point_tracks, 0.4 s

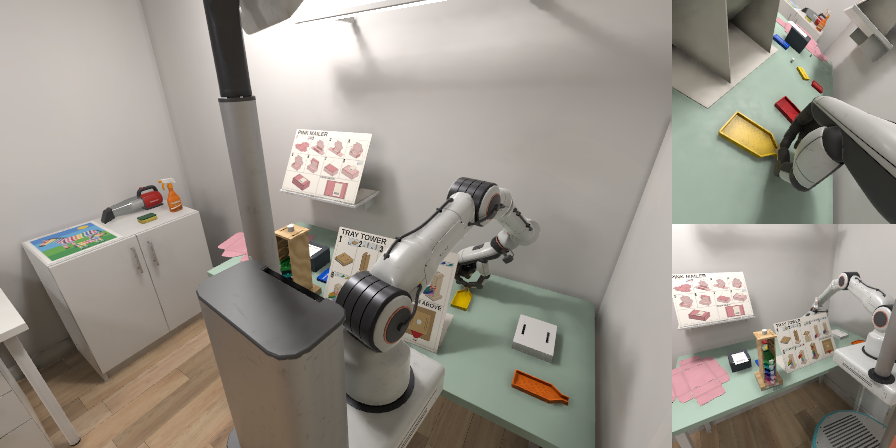R 493 235 1195, 5 91 42, -83 -20 52, 0, tips 25 56 155, 27 74 156, 9 62 105, -14 57 94, -30 55 84. Base. Camera 1561, -5 -91 -42
0: (470.3, 258.1, 1.145)
1: (469.0, 286.4, 1.190)
2: (463.4, 284.8, 1.200)
3: (0.025, 0.056, 0.155)
4: (0.027, 0.074, 0.156)
5: (0.009, 0.062, 0.105)
6: (-0.014, 0.057, 0.094)
7: (-0.030, 0.055, 0.084)
base: (0.000, 0.000, 0.000)

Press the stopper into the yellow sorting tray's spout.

0: (469.6, 263.1, 1.152)
1: (468.4, 291.1, 1.197)
2: (462.9, 289.4, 1.207)
3: (0.029, 0.084, 0.137)
4: (0.032, 0.048, 0.138)
5: (0.009, 0.062, 0.100)
6: (-0.014, 0.057, 0.090)
7: (-0.029, 0.056, 0.080)
